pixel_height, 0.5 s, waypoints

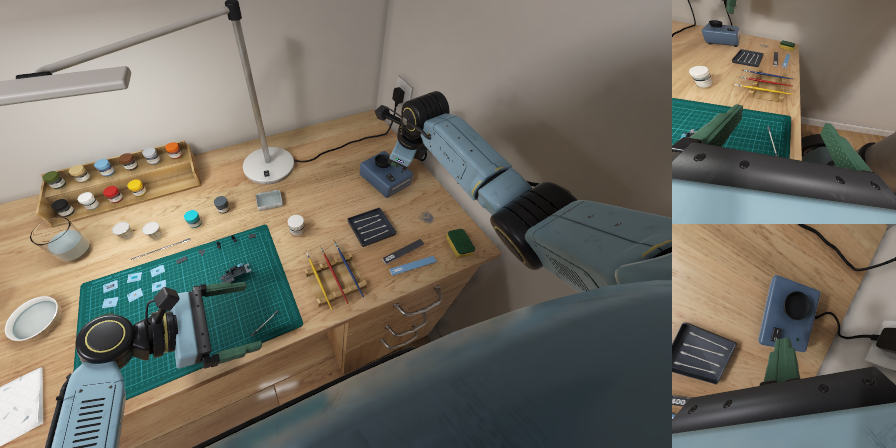R 159 536 612, -7 92 38, 43 -32 85, 0. L -168 558 210, 83 42 37, 38 6 -92, 110. Camera 659, 0 80 61, 100 0 0

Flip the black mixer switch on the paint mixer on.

R395164110500500496500 L245314101
